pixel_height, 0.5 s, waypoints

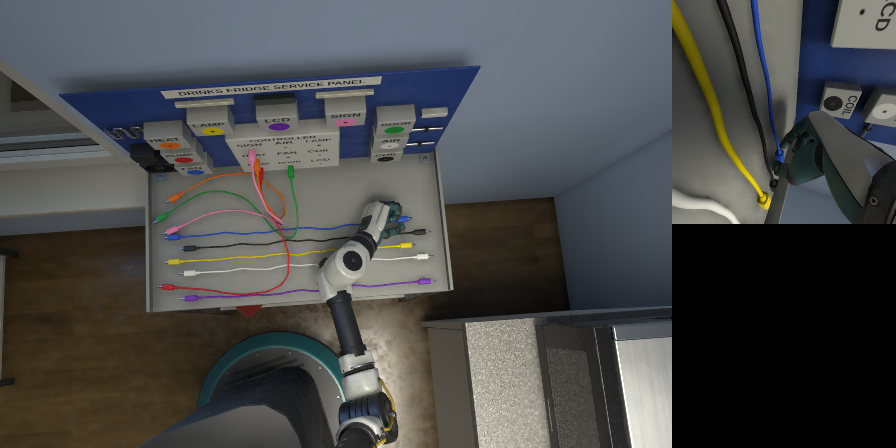R 146 1259 236, 78 62 12, -15 0 99, 10, tips 14 29 125, 15 65 125, 7 44 74, -10 40 66, -22 39 59. Base. Camera 1270, 0 98 18, 100 0 0

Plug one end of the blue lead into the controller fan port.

R397219010500499500490t501509500i501492501m500500500r500500499l501500499 B500500500
